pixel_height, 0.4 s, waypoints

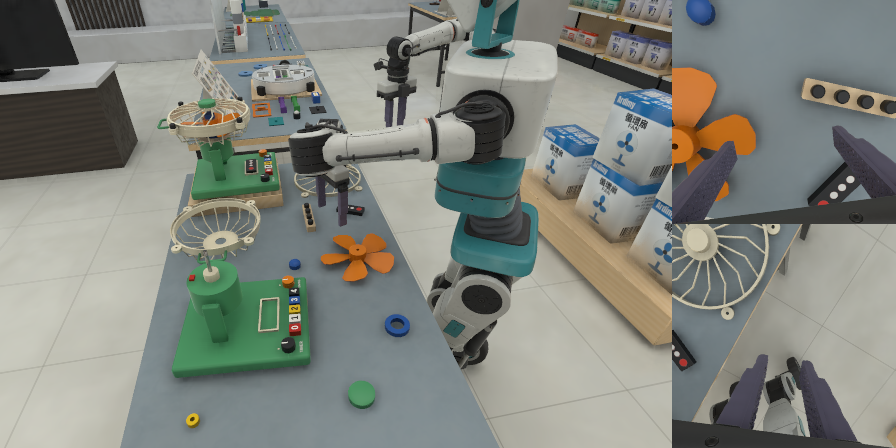R 187 544 1301, 0 100 0, 84 0 54, 38. L -29 681 1004, 0 100 -1, -52 1 86, 112. Base. Camera 756, -1 59 81, 100 2 0

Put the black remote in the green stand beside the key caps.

R393128211500500500500 L346198062502433500500 B500500500
